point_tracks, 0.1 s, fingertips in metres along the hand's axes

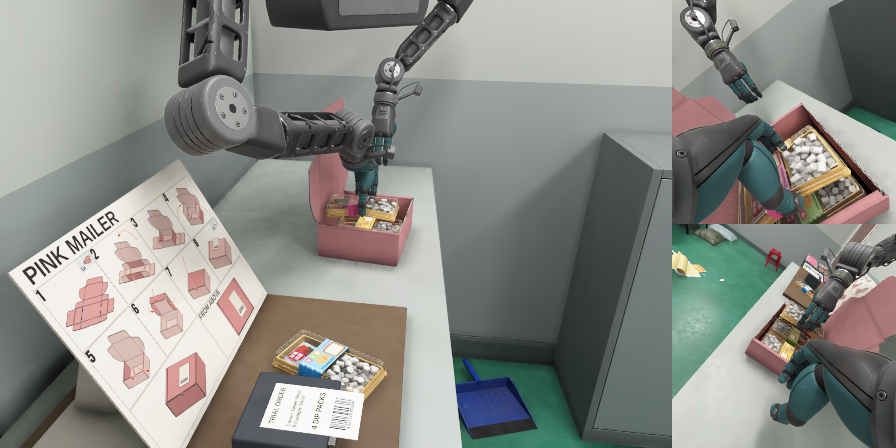R 133 -180 1429, 2 85 53, -27 52 -81, 31, tips 15 24 124, 21 70 125, 3 69 125, -13 71 122. L 70 -47 1209, -1 90 43, -26 41 -87, 66, tips 16 -6 124, 21 -87 125, 4 -86 125, -13 -83 122. Base. Camera 1358, 1 -92 -40
0: (385.6, 114.0, 1.365)
1: (386.0, 152.6, 1.450)
2: (382.4, 160.4, 1.408)
3 thumb: (0.015, 0.024, 0.124)
4 index: (0.021, 0.070, 0.125)
5 middle: (0.003, 0.069, 0.125)
6 ring: (-0.013, 0.071, 0.122)
10: (367.1, 152.2, 1.158)
11: (361.3, 209.8, 1.172)
12: (369.2, 195.7, 1.247)
13 thumb: (0.016, -0.006, 0.124)
14 index: (0.021, -0.087, 0.125)
15 middle: (0.004, -0.086, 0.125)
16 ring: (-0.013, -0.083, 0.122)
base: (0.000, 0.000, 0.000)

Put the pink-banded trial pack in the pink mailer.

0: (385.4, 114.4, 1.364)
1: (385.8, 153.0, 1.448)
2: (382.1, 160.7, 1.407)
3 thumb: (0.015, 0.023, 0.124)
5 middle: (0.004, 0.070, 0.125)
6 ring: (-0.013, 0.072, 0.122)
10: (366.8, 152.5, 1.157)
11: (361.2, 209.8, 1.172)
12: (368.8, 196.5, 1.243)
13 thumb: (0.015, -0.009, 0.124)
14 index: (0.021, -0.085, 0.125)
16 ring: (-0.013, -0.081, 0.121)
